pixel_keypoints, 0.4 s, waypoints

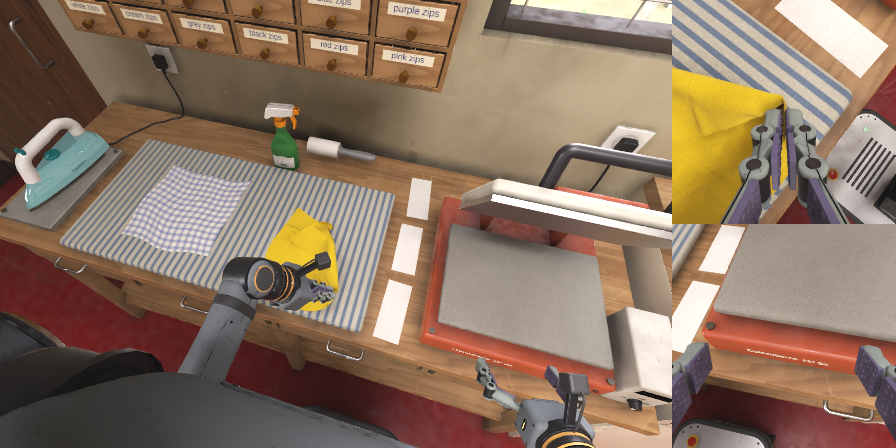R 306 245 582, 5 -31 95, 99 11 -2, 106. L -20 150 733, 53 28 80, 39 76 -52, 2. Camera 1589, 0 -56 -83

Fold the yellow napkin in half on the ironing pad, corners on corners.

R714802500 L439588457477599472474590467
